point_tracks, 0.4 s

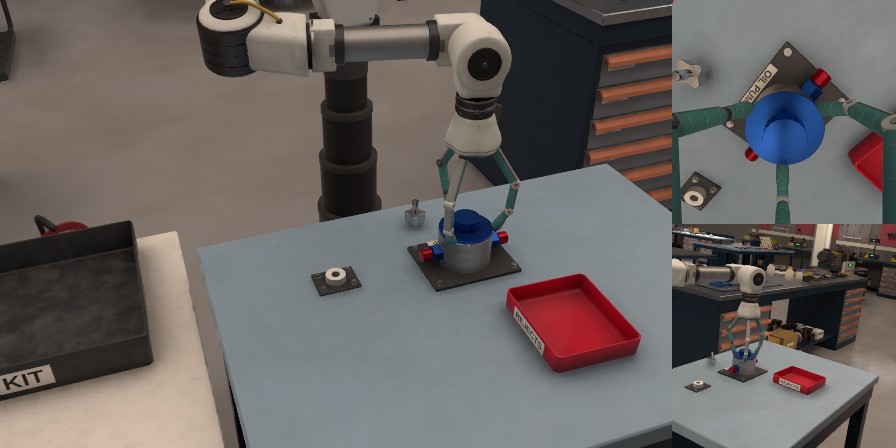R 214 1 1153, 4 83 56, 47 48 -74, 80, tips 0 -44 198, 38 24 199, -44 23 199. Camera 730, -4 -83 -56
0: (470.2, 159.7, 1.086)
1: (447.3, 209.4, 1.190)
2: (484.1, 238.7, 1.116)
3: (0.000, -0.044, 0.198)
4: (0.038, 0.024, 0.199)
5: (-0.044, 0.023, 0.199)

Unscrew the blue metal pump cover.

0: (469.6, 160.8, 1.083)
1: (438.4, 224.4, 1.154)
2: (490.6, 224.9, 1.148)
3: (0.000, -0.006, 0.189)
4: (-0.020, 0.000, 0.178)
5: (0.016, -0.005, 0.178)
